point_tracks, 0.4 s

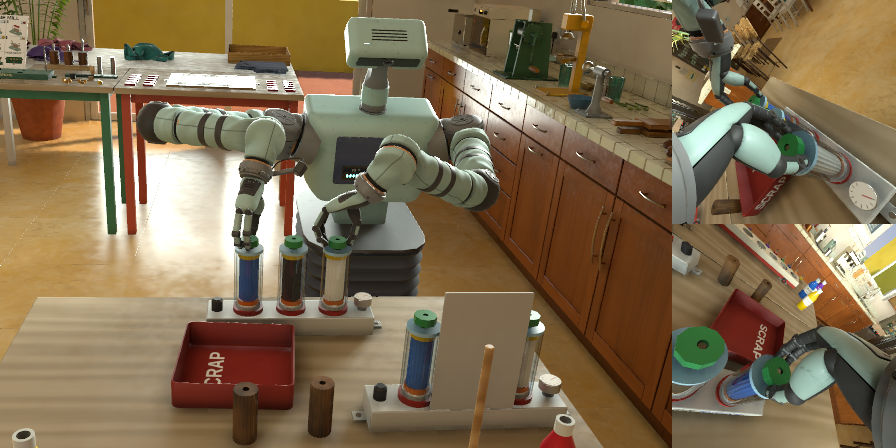R -165 29 1335, -6 93 37, -31 33 -89, 33, tips 8 16 104, 21 62 105, 6 63 105. L 3 32 1360, -7 93 37, 99 9 -4, 33, tips 19 -18 104, 20 -64 105, 4 -63 105. Base. Camera 1518, 7 -93 -37
0: (249.2, 178.5, 1.291)
1: (253.9, 233.6, 1.359)
2: (242.2, 243.5, 1.311)
3: (0.008, 0.016, 0.104)
4: (0.021, 0.062, 0.105)
5: (0.006, 0.063, 0.105)
10: (341.2, 181.0, 1.316)
11: (350.3, 241.0, 1.359)
12: (323.1, 238.4, 1.361)
13: (0.019, -0.018, 0.104)
14: (0.020, -0.064, 0.105)
15: (0.004, -0.063, 0.105)
base: (0.000, 0.000, 0.000)

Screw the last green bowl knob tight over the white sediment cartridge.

0: (249.1, 178.7, 1.291)
1: (254.5, 233.1, 1.362)
2: (241.1, 244.4, 1.308)
3: (0.012, 0.013, 0.104)
4: (0.020, 0.066, 0.105)
5: (0.006, 0.066, 0.105)
10: (341.0, 181.1, 1.316)
11: (351.4, 241.2, 1.359)
12: (321.7, 238.4, 1.361)
13: (0.017, -0.015, 0.104)
14: (0.020, -0.066, 0.105)
15: (0.004, -0.065, 0.105)
